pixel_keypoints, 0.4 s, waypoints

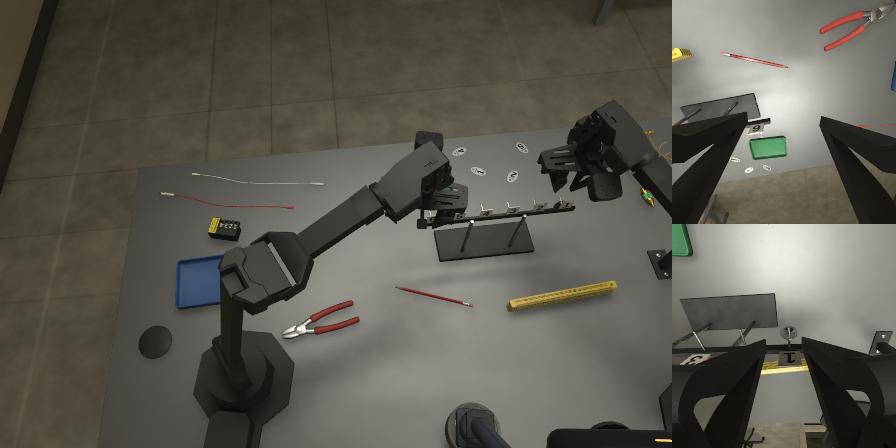R 465 -72 1033, 4 55 83, 100 -9 1, 32. L 149 -8 954, 1 44 90, -99 -13 7, 66. Camera 1094, -7 -48 -87

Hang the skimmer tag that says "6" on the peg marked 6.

R740401530709459529734455527 L587444500
